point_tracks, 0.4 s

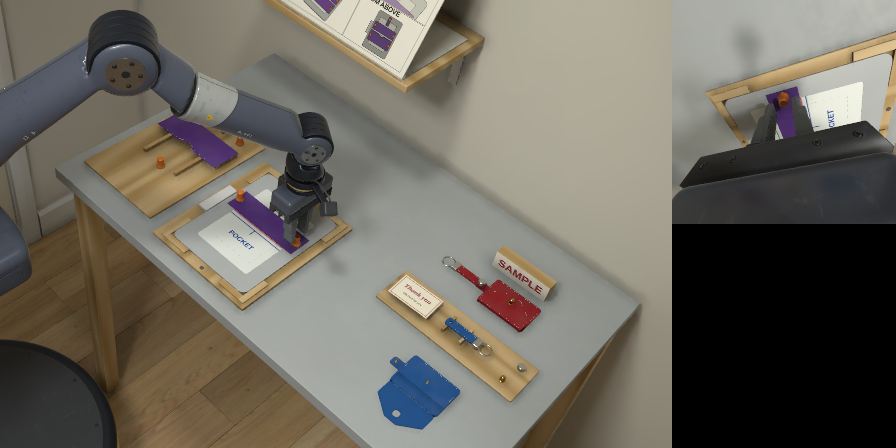R -72 11 1589, -13 67 73, -67 48 -57, 24. Base. Camera 1212, 13 -68 -73
0: (302.2, 182.7, 1.502)
1: (303.7, 223.4, 1.602)
2: (286.8, 235.3, 1.577)
base: (0.000, 0.000, 0.000)

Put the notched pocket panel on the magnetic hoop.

0: (276.7, 144.8, 1.522)
1: (287.8, 182.0, 1.634)
2: (254.1, 204.1, 1.584)
